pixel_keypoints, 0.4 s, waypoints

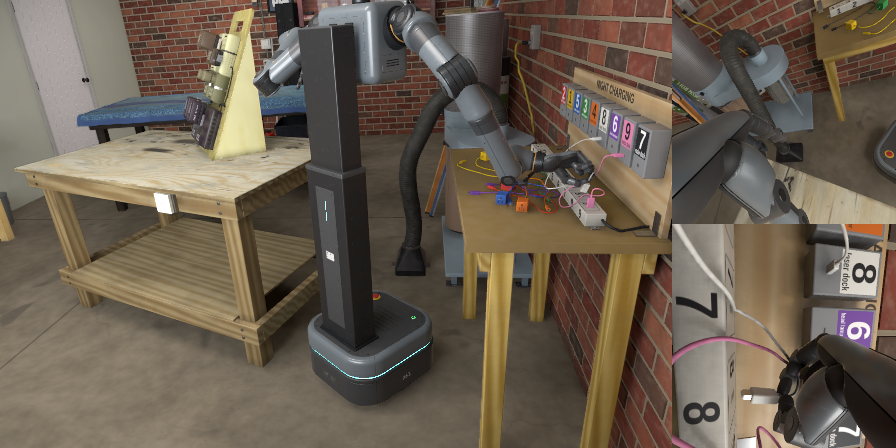R 733 -124 1388, 53 66 -54, 81 -58 9, 0, tips 17 38 107, 24 52 109, 6 44 67, -13 41 60. L -114 -615 2176, -6 97 24, -94 2 -33, 71, tips 17 13 122, 29 -104 124, 6 -44 75, -13 -40 67. Base. Camera 1438, -8 -92 -39

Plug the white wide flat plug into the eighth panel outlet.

R718403502749442502754436502t501505498i500496497m500500500r500500500 L475254500t500500500i500498500m500500500r500500500
